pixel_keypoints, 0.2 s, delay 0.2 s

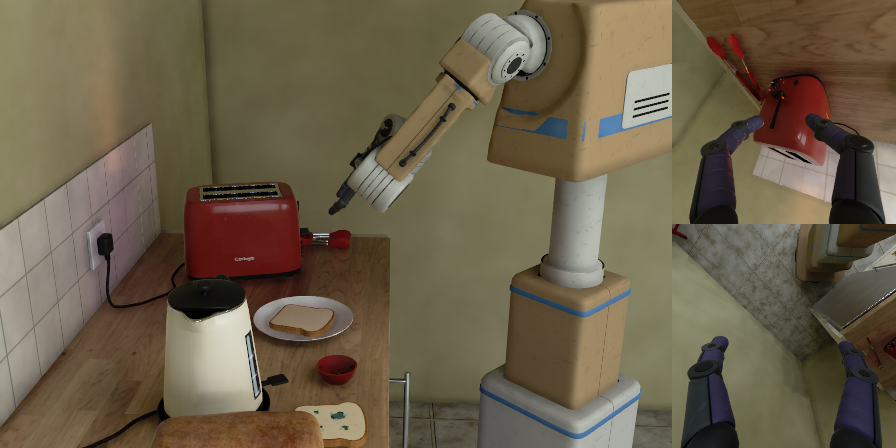R 527 -457 1956, 1 94 33, -75 22 -62, 126, tips 0 -74 146, 0 74 147. L 4 -53 1742, -54 58 61, -25 58 -77, 49, tips 0 33 146, 0 -32 147. Camera 1621, 0 -94 -33

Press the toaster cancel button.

R710157500722226500688233500 L533457540494517522500496530t500500499i500499500
